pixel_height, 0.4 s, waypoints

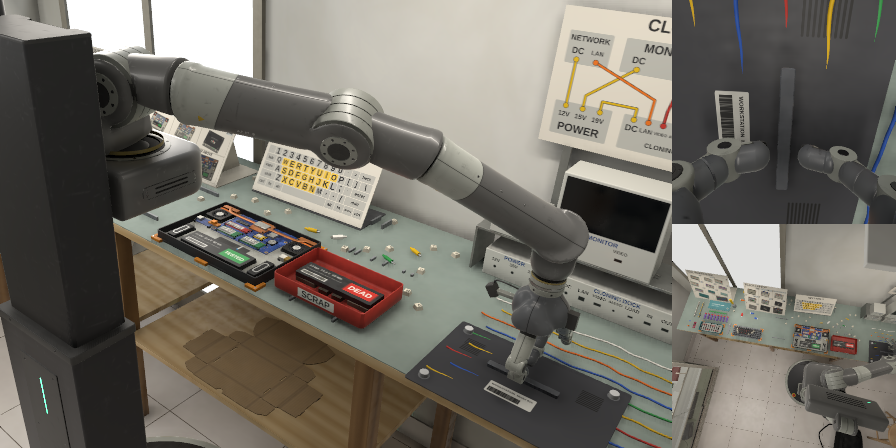R 395 733 908, 0 100 0, 62 0 79, 24, tips 0 -25 158, 30 124 158, 0 22 160, -30 125 157. Base. Camera 768, 2 45 89, 100 -6 0

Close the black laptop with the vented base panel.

R522379007500500499501t500500500i500502498m500500500r500499500 B500500500
